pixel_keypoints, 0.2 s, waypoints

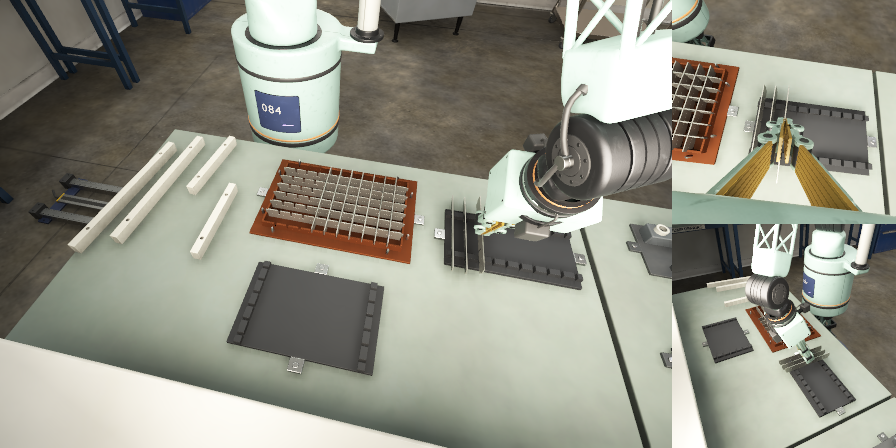R 294 2 662, 7 22 97, 98 18 -11, 1. Camera 581, 3 -61 -79

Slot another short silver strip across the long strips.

R670452461638481467646483468
